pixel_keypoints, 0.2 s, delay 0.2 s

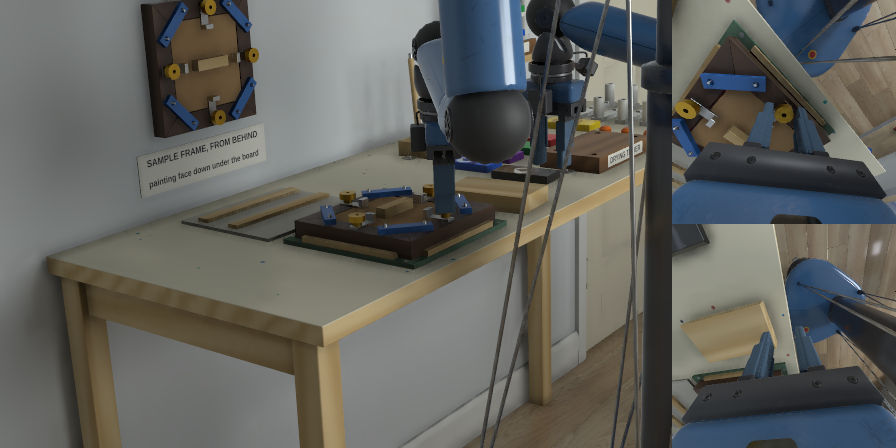R 340 -104 1764, 6 96 28, 77 14 -63, 32. L 158 -33 1631, 6 96 28, -6 28 -96, 31. Base. Camera 500, -6 -96 -28

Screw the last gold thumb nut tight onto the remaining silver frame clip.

R713287500 L604346500610470505603462495 B500500500
